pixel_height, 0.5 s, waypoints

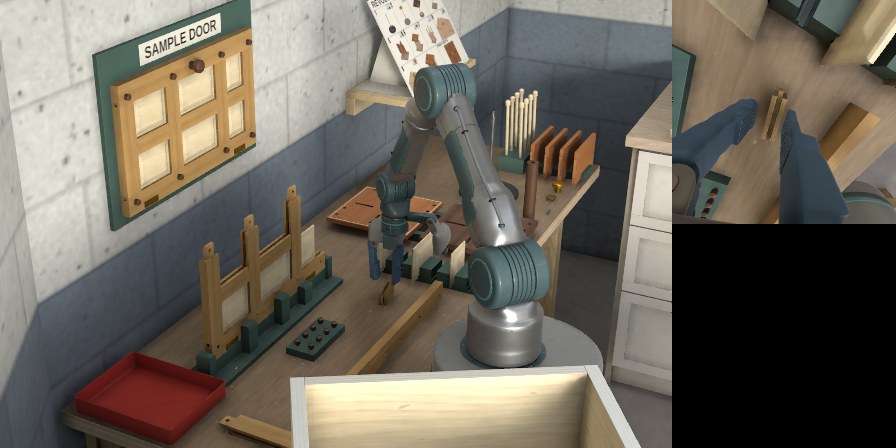R 135 1253 2318, 0 100 0, 95 0 -31, 34. Base. Camera 1310, 0 43 90, 100 0 0

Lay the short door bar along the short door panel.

R391291016501500501500 B500500500
